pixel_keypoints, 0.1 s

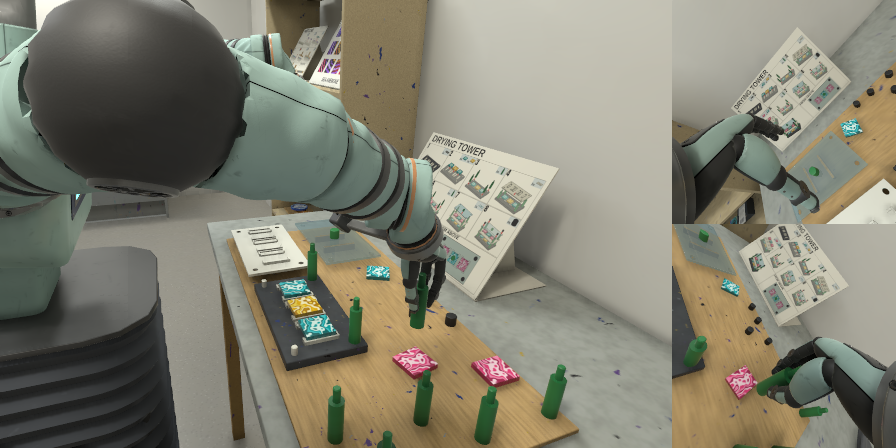R 115 105 577, -3 93 36, 69 -25 68, 13, tips 12 26 105, 21 51 106, 6 52 105. L -40 -162 888, -3 93 37, -93 11 -35, 81, tips 13 10 103, 18 -89 104, 3 -90 105. Base. Camera 450, 3 -93 -37

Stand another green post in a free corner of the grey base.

R564456540553579545560572530t502513496i499492498m500495498 L481296500 B500500500
